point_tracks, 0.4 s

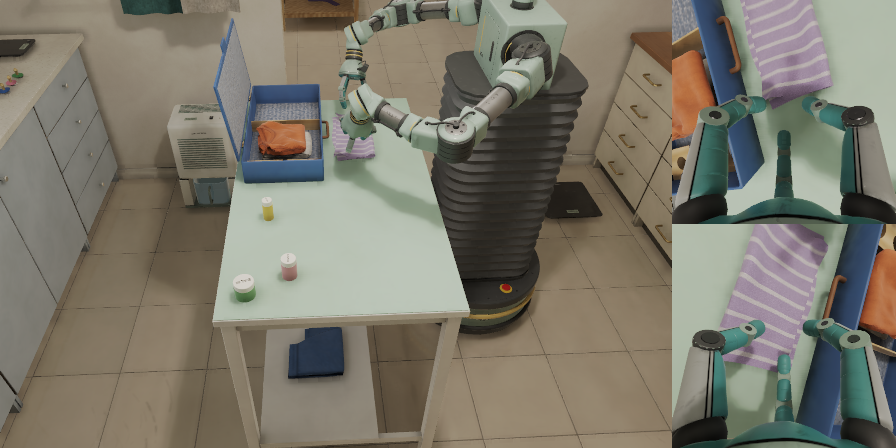R 46 -422 1895, -10 99 10, -99 -11 5, 50, tips 0 -33 147, 28 16 147, -29 17 147. L 54 -269 1691, -10 27 96, 98 -16 15, 48, tips 0 32 147, 27 -16 147, -28 -16 147. Base. Camera 1855, -1 -75 -66
0: (351.7, 68.3, 1.882)
1: (358.1, 104.0, 1.893)
2: (338.3, 102.1, 1.896)
3: (0.000, -0.033, 0.147)
4: (0.028, 0.016, 0.147)
5: (-0.029, 0.017, 0.147)
10: (357.4, 120.0, 1.576)
11: (362.6, 135.8, 1.696)
12: (341.7, 138.8, 1.686)
13: (0.000, 0.032, 0.147)
14: (0.027, -0.016, 0.147)
15: (-0.028, -0.016, 0.147)
base: (0.000, 0.000, 0.000)

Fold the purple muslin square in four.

0: (354.5, 67.5, 1.877)
1: (360.8, 103.6, 1.897)
2: (341.0, 101.7, 1.902)
3: (0.000, -0.032, 0.147)
5: (-0.028, 0.016, 0.147)
10: (356.7, 115.6, 1.579)
11: (362.6, 134.4, 1.696)
12: (341.3, 133.5, 1.691)
